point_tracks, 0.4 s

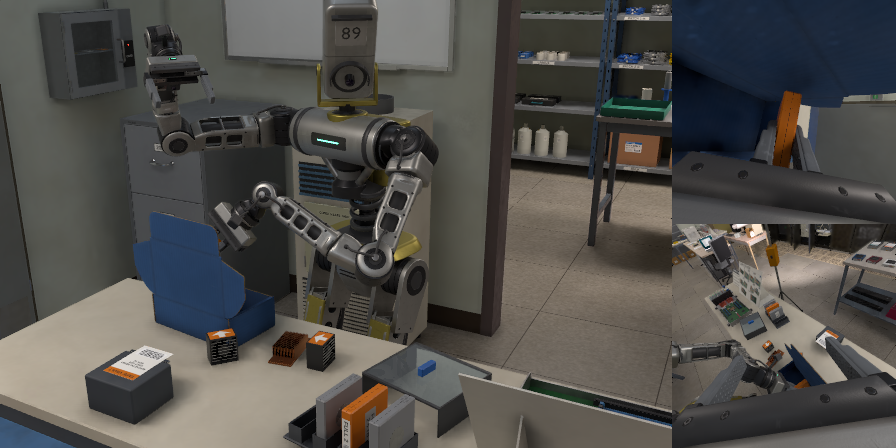R -331 -273 1612, 39 76 -52, -89 15 -44, 110. L -312 69 1715, -75 64 16, -61 -77 20, 21. Base. Camera 791, -1 -95 -32
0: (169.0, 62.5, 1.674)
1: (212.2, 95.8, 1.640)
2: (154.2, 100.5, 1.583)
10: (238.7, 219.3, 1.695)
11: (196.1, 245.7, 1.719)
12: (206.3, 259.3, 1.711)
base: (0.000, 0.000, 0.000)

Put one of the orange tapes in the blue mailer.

0: (169.0, 62.6, 1.674)
1: (212.2, 95.9, 1.640)
2: (154.2, 100.5, 1.583)
10: (237.8, 239.9, 1.702)
11: (196.3, 267.1, 1.724)
12: (204.5, 278.1, 1.718)
